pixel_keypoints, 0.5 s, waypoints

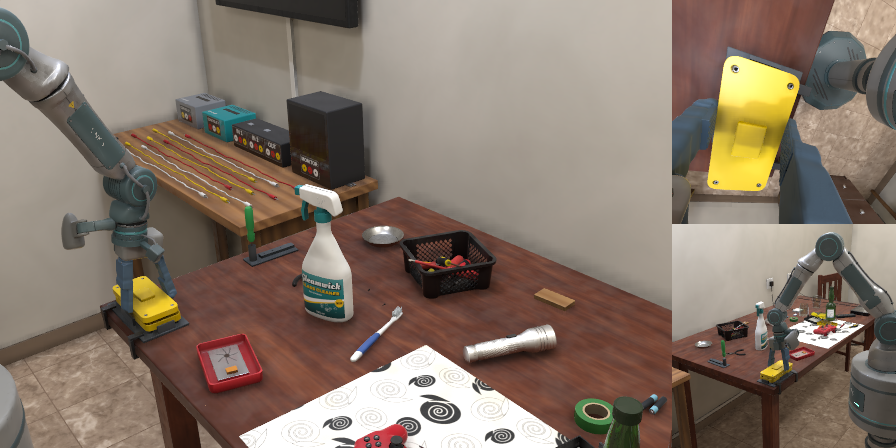R -408 158 1439, -9 94 32, -79 13 -60, 74. Base. Camera 780, -5 -91 -42

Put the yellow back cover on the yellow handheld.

R297533501316611499277623504 B500500500
